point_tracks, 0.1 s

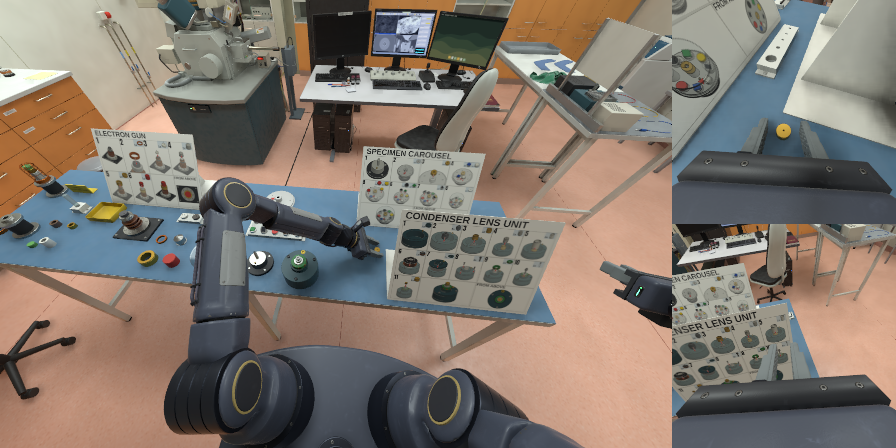R 535 87 440, 23 -25 94, 96 21 -18, 18. L 151 91 848, 77 31 55, 14 76 -63, 45. Base. Camera 729, 0 -64 -77
0: (695.3, 306.1, 0.327)
1: (605.6, 266.7, 0.443)
2: (629.0, 271.6, 0.436)
10: (352.4, 238.9, 0.782)
11: (378.7, 255.4, 0.827)
12: (374.2, 240.7, 0.868)
base: (0.000, 0.000, 0.000)

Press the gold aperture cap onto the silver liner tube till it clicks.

0: (695.2, 306.0, 0.327)
1: (605.5, 266.6, 0.443)
2: (628.9, 271.5, 0.437)
10: (352.3, 238.9, 0.781)
11: (377.2, 250.7, 0.840)
12: (375.5, 245.1, 0.855)
